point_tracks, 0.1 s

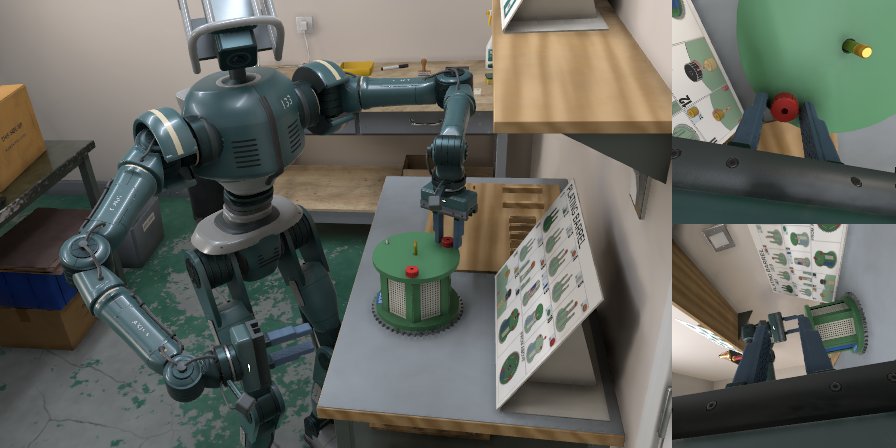R -53 197 1107, 92 -25 30, 7 86 50, 30. L 242 33 1394, 8 86 50, -76 -27 59, 34. Base. Camera 905, -8 -86 -50
0: (236.4, 360.2, 1.072)
1: (302.8, 326.8, 1.095)
2: (305.6, 349.1, 1.120)
10: (447.8, 188.9, 1.334)
11: (436.5, 234.9, 1.410)
12: (458.4, 242.1, 1.379)
base: (0.000, 0.000, 0.000)

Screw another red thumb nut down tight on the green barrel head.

0: (236.3, 360.2, 1.072)
1: (302.7, 326.8, 1.095)
2: (305.5, 349.1, 1.120)
10: (447.4, 189.0, 1.335)
11: (435.2, 236.0, 1.407)
12: (459.1, 241.0, 1.382)
